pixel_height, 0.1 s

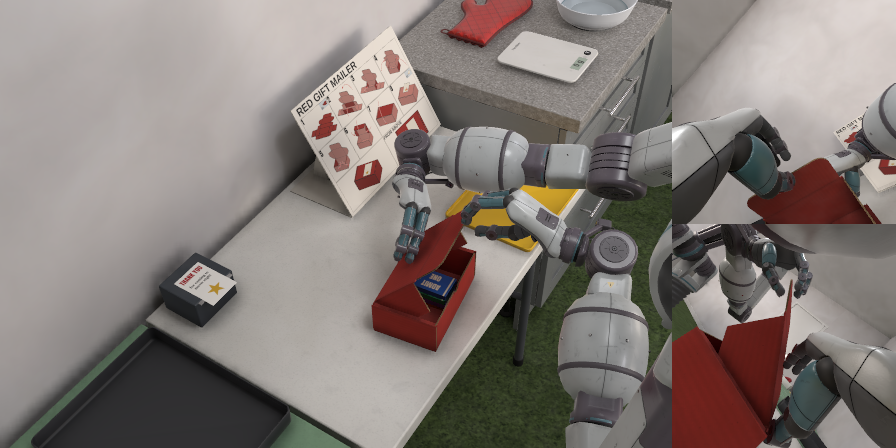R 42 1226 1175, -33 66 -67, 11 -68 -72, 98, tips 22 -1 153, 30 117 155, 6 117 155. L 185 1080 1104, -76 53 38, 47 85 -24, 20, tips 22 -38 154, 30 -78 154, 6 -78 154. Base. Camera 1338, -6 69 72, 100 8 0

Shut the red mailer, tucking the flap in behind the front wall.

R402252112500503499501t500500500i500500500m500500500 L468226244499501497499t500501500i500500500m500500500 B500500500
